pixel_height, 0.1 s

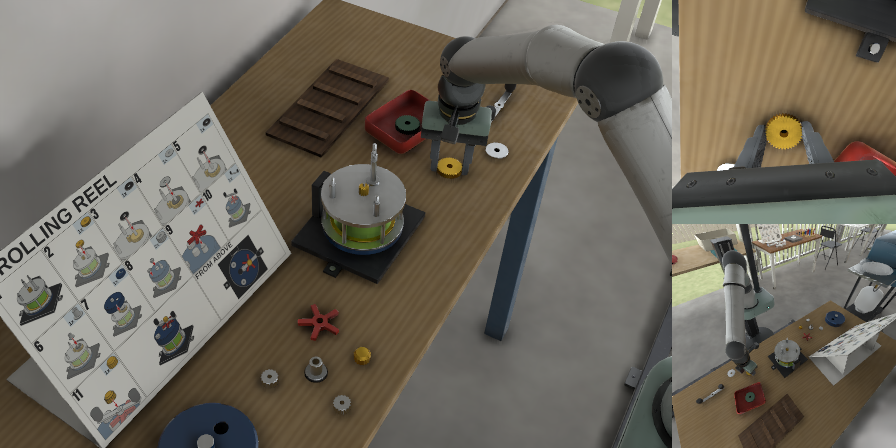R 207 1042 1104, 0 100 0, -98 0 18, 43. Camera 1056, 0 74 68, 100 -1 0

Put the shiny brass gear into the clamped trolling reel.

R449162017500500500490
